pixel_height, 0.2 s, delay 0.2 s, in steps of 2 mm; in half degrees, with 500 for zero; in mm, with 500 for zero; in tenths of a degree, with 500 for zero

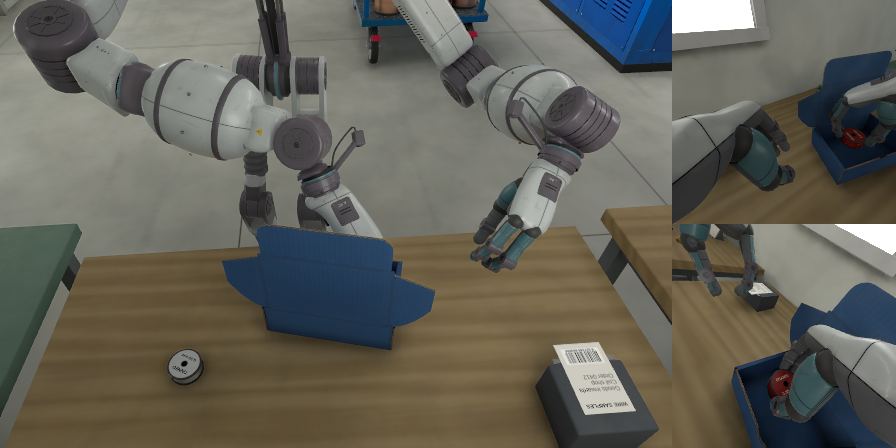R 38 632 524, 9 99 5, 49 0 -87, 49, tips 21 23 153, 29 92 154, 5 92 154. L 245 578 528, -46 89 3, 19 7 98, 27, tips 21 -34 153, 30 -82 154, 6 -82 154. Base. Camera 1542, -1 70 71, 100 1 0

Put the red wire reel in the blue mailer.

R358290424500500500485t502527494i500481496m501490497 L482244482500500500499t501500500i500500500m500499500 B500500500
